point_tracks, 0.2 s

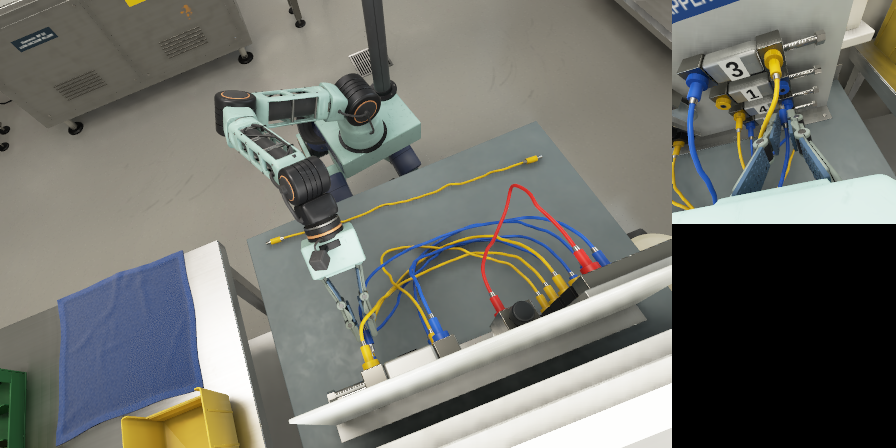R 49 183 742, 36 91 21, -93 37 1, 13. Camera 934, -19 -43 -88
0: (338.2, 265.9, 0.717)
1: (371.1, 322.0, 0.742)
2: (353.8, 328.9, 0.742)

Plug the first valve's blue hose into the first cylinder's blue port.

0: (335.4, 270.9, 0.706)
1: (365.9, 329.2, 0.730)
2: (355.3, 333.4, 0.730)
